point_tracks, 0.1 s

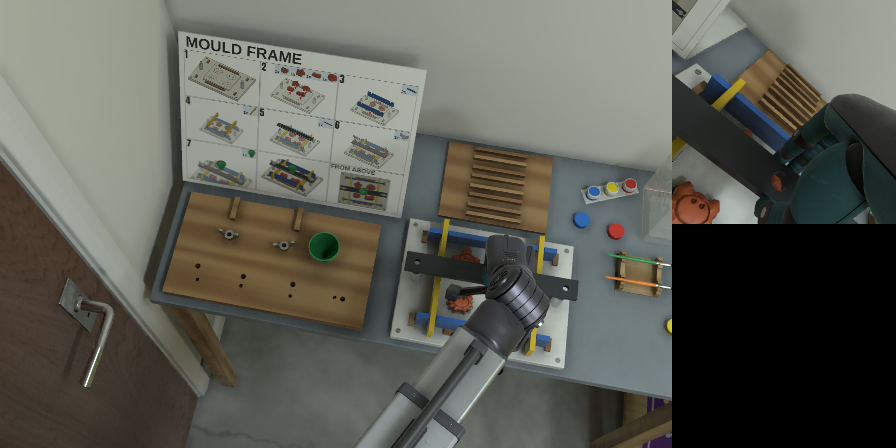R 261 83 1322, 3 40 92, 16 -91 39, 29, tips 16 23 123, 21 67 123, 3 67 125, -9 32 79, -18 32 70. Base. Camera 1318, -1 -40 -92
0: (501.9, 245.7, 1.212)
1: (488.7, 285.8, 1.312)
2: (491.1, 258.8, 1.331)
3: (0.016, 0.023, 0.123)
4: (0.021, 0.067, 0.123)
5: (0.003, 0.067, 0.125)
6: (-0.009, 0.032, 0.079)
7: (-0.018, 0.032, 0.070)
base: (0.000, 0.000, 0.000)

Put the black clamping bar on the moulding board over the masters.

0: (503.0, 248.4, 1.213)
1: (489.0, 283.5, 1.317)
2: (490.6, 264.7, 1.330)
3: (0.016, 0.041, 0.118)
4: (0.021, 0.061, 0.123)
5: (0.004, 0.058, 0.122)
6: (-0.009, 0.031, 0.078)
7: (-0.018, 0.033, 0.070)
